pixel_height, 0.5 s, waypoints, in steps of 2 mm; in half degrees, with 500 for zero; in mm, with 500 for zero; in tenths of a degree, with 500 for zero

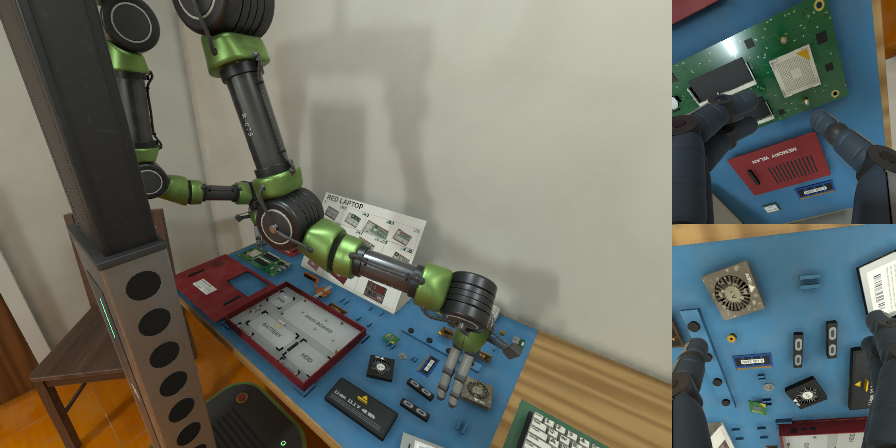R 260 545 464, 0 100 0, -67 0 -75, 126, tips 0 -75 146, 12 74 147, -12 74 147. L -309 583 1127, -2 100 1, -36 -1 93, 43, tips 0 31 146, 12 -30 147, -12 -30 147. Base. Camera 652, 0 41 91, 100 0 0

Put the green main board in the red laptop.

R462371053t500500500i500500500m500500500 L263242035499586499501t500500500i500500500m500500500 B500500500
